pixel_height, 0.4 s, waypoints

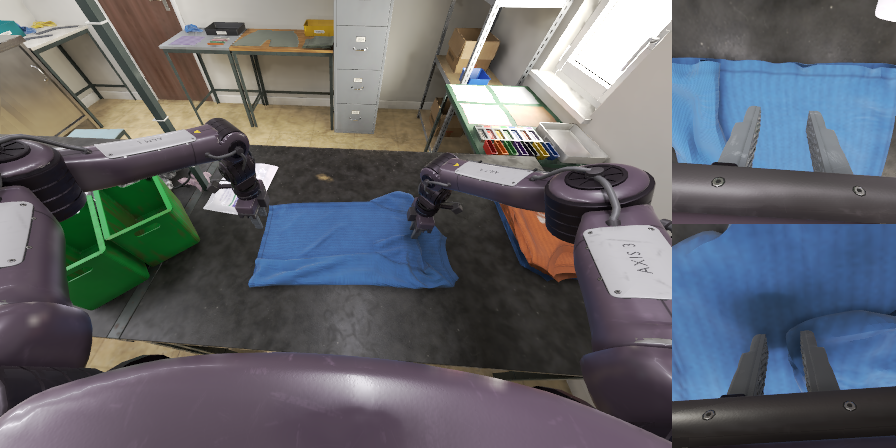R 276 658 441, 0 100 0, -7 0 -100, 27. L -239 567 428, 0 100 0, 7 0 100, 38. Base. Head 4 54. Camera 688, 0 81 58, 100 0 0

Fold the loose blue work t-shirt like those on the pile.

R416223050500500500511 L260218121 B500500500
